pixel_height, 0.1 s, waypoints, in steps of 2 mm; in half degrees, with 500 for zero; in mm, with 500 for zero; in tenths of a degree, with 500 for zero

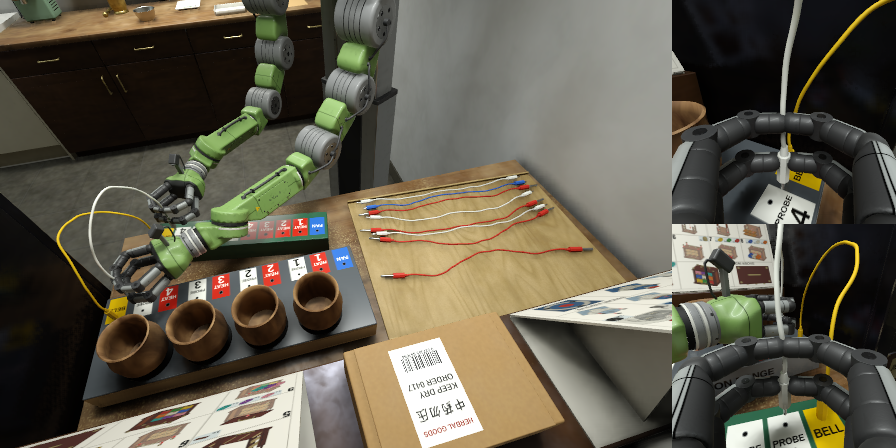R -424 538 508, -16 3 -99, -99 -1 16, 0, tips 19 -4 128, 18 4 128, -18 10 128, -18 -10 128. L -456 539 326, -79 6 -62, -62 1 79, 0, tips 19 4 129, 18 -4 129, -18 -10 128, -18 10 128. Base. Camera 1544, -3 75 66, 100 4 0

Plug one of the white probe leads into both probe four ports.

R165227492t500521482i500469470m500468472r500533472 L119300491t500479480i500532469m500532472r500467471 B500500500
